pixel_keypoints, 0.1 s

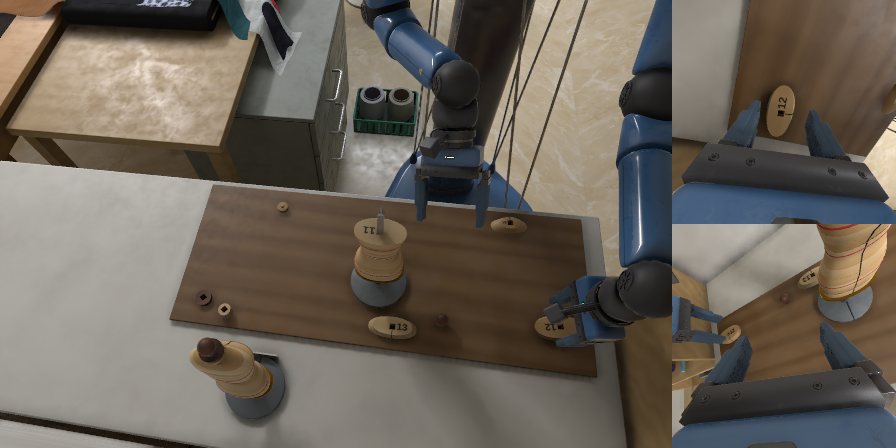R 202 -14 833, 3 96 29, -89 -11 44, 94. L 396 169 821, -7 37 92, 1 -93 38, 63. Base. Camera 891, -6 -48 -88

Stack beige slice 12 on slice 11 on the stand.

R615385500 L763623515719611512727681513 B500500500
